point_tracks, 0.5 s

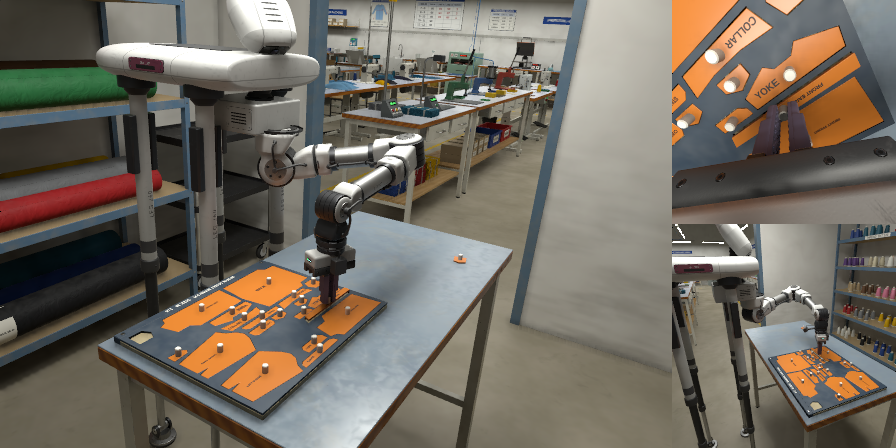R -19 171 1197, -6 93 35, 83 -15 54, 11. Base. Camera 622, 6 -93 -35
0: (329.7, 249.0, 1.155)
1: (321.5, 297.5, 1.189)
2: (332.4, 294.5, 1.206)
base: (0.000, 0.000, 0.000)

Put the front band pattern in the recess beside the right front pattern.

0: (329.6, 251.7, 1.158)
1: (323.3, 299.5, 1.195)
2: (330.5, 297.5, 1.205)
